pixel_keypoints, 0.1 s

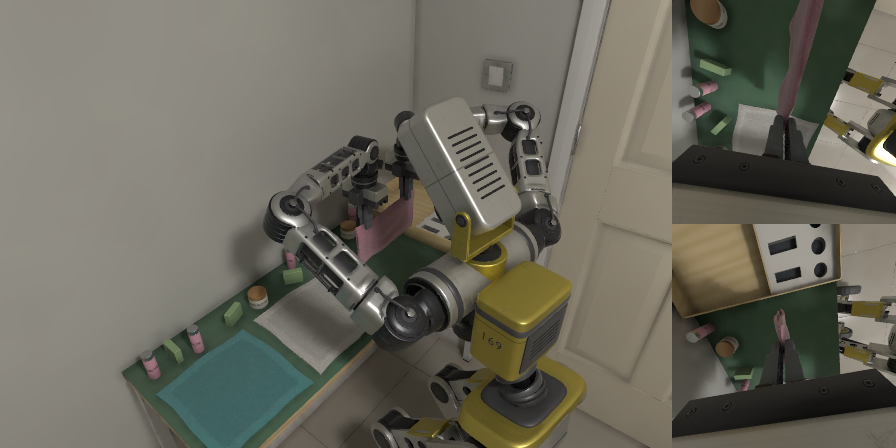R 197 -83 1344, 6 83 56, 74 34 -58, 5. L 78 -2 1238, 6 83 56, 74 33 -58, 5. Base. Camera 886, -6 -83 -56

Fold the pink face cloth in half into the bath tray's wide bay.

R569398500565454498571456502 L527437500531499502526496498 B500500489
